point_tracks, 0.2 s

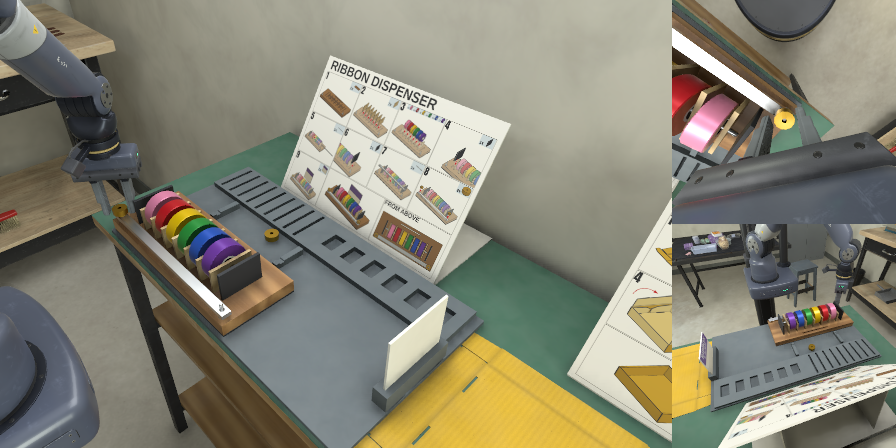R -409 -33 960, -1 79 61, -99 9 -13, 35. Base. Camera 637, 1 -79 -61
0: (100.7, 149.7, 0.886)
1: (133.4, 204.2, 0.964)
2: (102.8, 206.7, 0.956)
base: (0.000, 0.000, 0.000)

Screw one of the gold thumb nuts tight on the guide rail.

0: (100.2, 149.2, 0.886)
1: (133.2, 202.8, 0.966)
2: (101.9, 207.4, 0.953)
